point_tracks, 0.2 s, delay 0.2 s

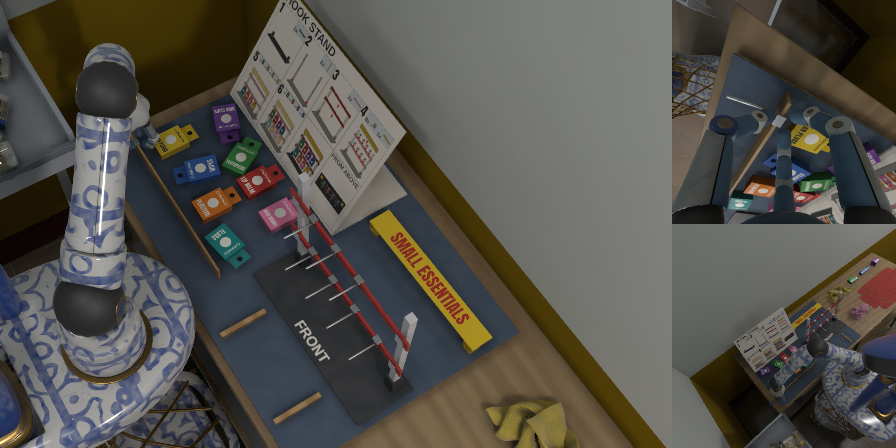R -417 -179 1928, 1 45 89, 84 -49 24, 21, tips 0 -20 147, 15 8 146, -15 9 146. Base. Camera 1674, 5 -48 -87
0: (125.1, 106.2, 1.821)
1: (128.7, 142.8, 1.924)
2: (145.9, 133.9, 1.933)
3: (0.000, -0.020, 0.147)
4: (0.015, 0.008, 0.146)
5: (-0.015, 0.009, 0.146)
base: (0.000, 0.000, 0.000)

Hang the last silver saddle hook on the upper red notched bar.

0: (125.2, 106.1, 1.821)
1: (130.6, 141.9, 1.925)
2: (144.4, 134.7, 1.932)
3: (0.000, -0.021, 0.147)
4: (0.009, 0.005, 0.146)
5: (-0.009, 0.005, 0.147)
